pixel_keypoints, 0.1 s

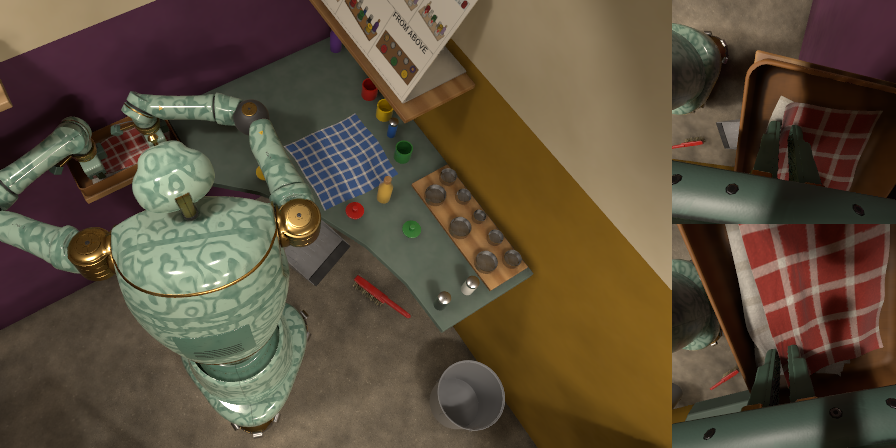R -520 -227 1637, -6 36 93, -51 -82 28, 11. L -677 -148 1593, -6 36 93, -51 -81 28, 11. Base. Camera 1451, 3 -41 -91

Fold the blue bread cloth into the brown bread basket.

R312348495325387495320375495 L248389495261413495266425495 B500500500
